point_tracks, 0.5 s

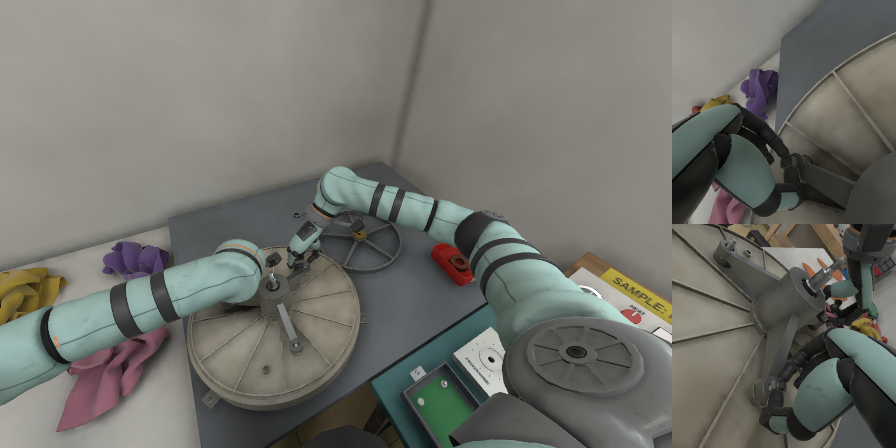R -75 96 614, -5 73 68, -80 38 -46, 5, tips 15 25 91, 15 49 92, 5 36 62. L -233 154 542, -5 74 68, 86 38 -35, 6, tips 14 -25 91, 15 -50 92, 5 -37 62. Base. Head -30 38. Camera 561, 4 -73 -68
0: (301.0, 227.1, 0.532)
1: (307.7, 261.5, 0.620)
2: (298.4, 266.3, 0.608)
3: (0.015, 0.025, 0.091)
4: (0.015, 0.049, 0.092)
5: (0.005, 0.036, 0.062)
10: (207.1, 260.0, 0.461)
11: (227.7, 299.8, 0.538)
12: (219.0, 293.9, 0.547)
13: (0.014, -0.025, 0.091)
14: (0.015, -0.050, 0.092)
15: (0.005, -0.037, 0.062)
base: (0.000, 0.000, 0.000)
head: (-0.517, 0.666)

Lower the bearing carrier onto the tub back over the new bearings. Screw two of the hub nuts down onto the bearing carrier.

0: (301.2, 227.4, 0.534)
1: (307.7, 263.2, 0.618)
2: (299.4, 265.0, 0.612)
3: (0.016, 0.035, 0.086)
4: (0.017, 0.040, 0.086)
5: (0.005, 0.037, 0.058)
10: (206.7, 259.7, 0.463)
11: (225.5, 299.9, 0.538)
12: (221.4, 293.4, 0.549)
13: (0.015, -0.033, 0.087)
14: (0.017, -0.041, 0.087)
15: (0.005, -0.037, 0.060)
head: (-0.519, 0.665)
